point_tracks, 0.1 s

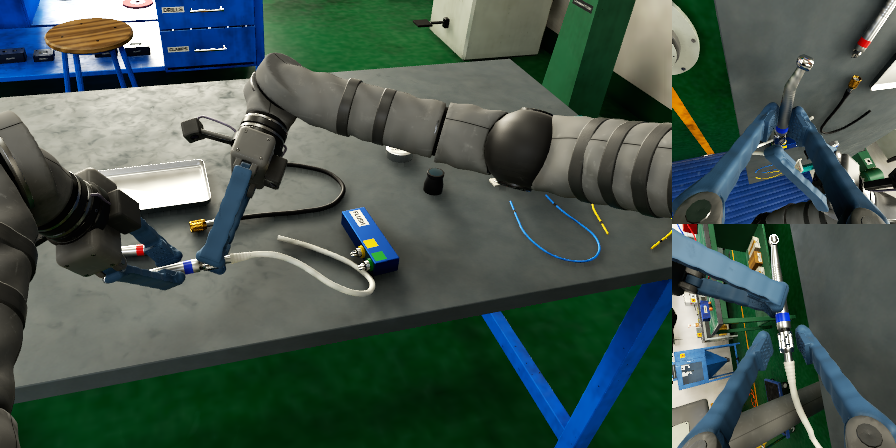R -152 41 712, -30 91 -30, -16 26 95, 29. L -205 53 694, 31 40 86, -24 -84 48, 13. Camera 588, 4 -78 -63
0: (246.3, 171.4, 0.748)
1: (211.8, 251.9, 0.689)
2: (213.5, 259.9, 0.736)
10: (100.3, 228.3, 0.590)
11: (165.0, 255.0, 0.702)
12: (167.8, 279.2, 0.686)

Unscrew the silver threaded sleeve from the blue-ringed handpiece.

0: (246.8, 173.8, 0.753)
1: (212.4, 254.7, 0.702)
2: (213.3, 258.9, 0.722)
10: (99.9, 228.3, 0.590)
11: (165.4, 259.7, 0.698)
12: (167.1, 274.2, 0.689)
